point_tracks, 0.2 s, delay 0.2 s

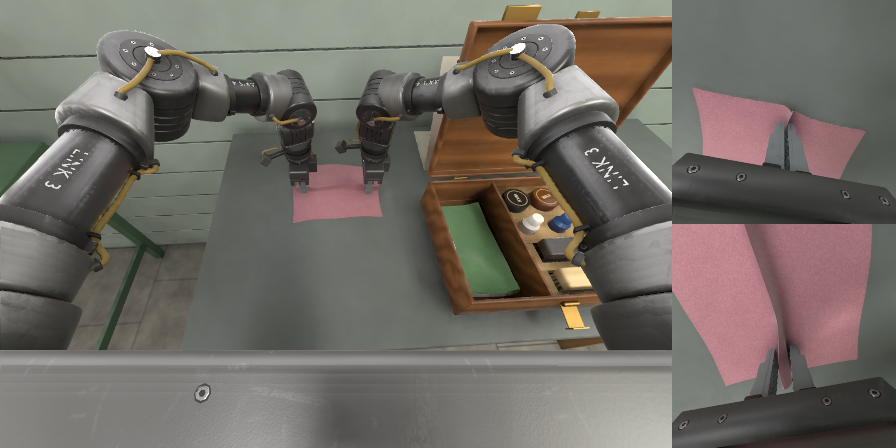R 94 -109 745, -1 54 84, -1 -84 54, 17. L -96 -106 744, -1 54 84, -5 -84 54, 2. Base. Head 0 57. Camera 584, 0 -54 -84
0: (372.3, 154.6, 0.643)
1: (367.4, 190.7, 0.735)
2: (366.4, 181.0, 0.755)
10: (297.5, 155.6, 0.643)
11: (302.4, 183.9, 0.750)
12: (302.3, 189.7, 0.738)
base: (0.000, 0.000, 0.000)
head: (0.001, 0.999)

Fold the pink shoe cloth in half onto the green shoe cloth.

0: (372.2, 154.6, 0.644)
1: (367.3, 189.8, 0.737)
2: (366.5, 182.2, 0.753)
10: (297.5, 155.6, 0.643)
11: (302.4, 184.2, 0.749)
12: (302.3, 189.4, 0.738)
